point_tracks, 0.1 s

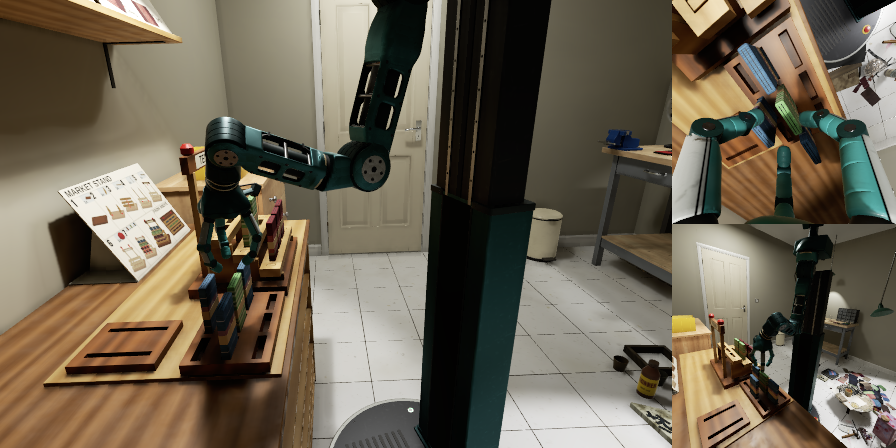R -209 68 745, 3 95 32, 51 26 -82, 50, tips 0 -35 153, 26 15 152, -31 18 152. Base. Camera 472, -3 -95 -32
0: (222.5, 198.8, 0.707)
1: (225.2, 251.6, 0.774)
2: (235.1, 263.4, 0.717)
3: (0.000, -0.035, 0.153)
4: (0.026, 0.015, 0.152)
5: (-0.031, 0.018, 0.152)
base: (0.000, 0.000, 0.000)

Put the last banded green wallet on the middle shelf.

0: (223.8, 212.2, 0.704)
1: (226.1, 264.2, 0.770)
2: (236.2, 277.1, 0.713)
3: (0.000, -0.036, 0.153)
4: (0.026, 0.015, 0.153)
5: (-0.031, 0.017, 0.152)
